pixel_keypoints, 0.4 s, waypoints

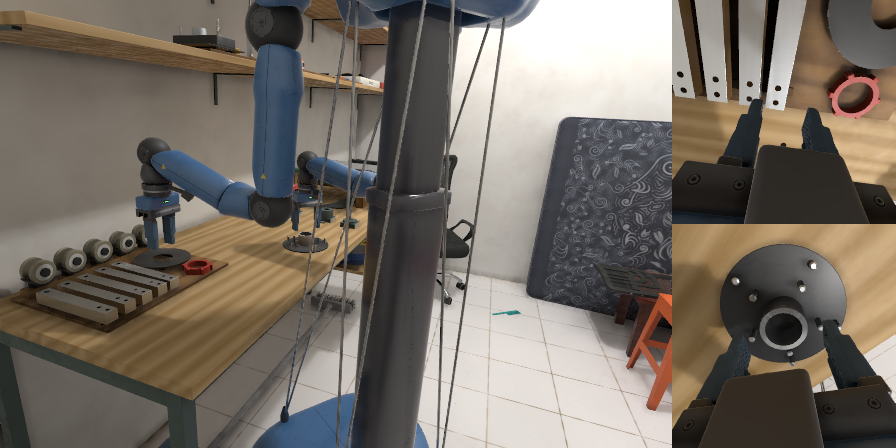R -105 5 1401, -5 96 29, 84 -11 53, 76. L -444 45 1011, -5 96 28, 40 -24 88, 42. Base. Camera 483, 5 -96 -29

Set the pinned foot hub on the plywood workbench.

R470464506 L322456500 B500500500
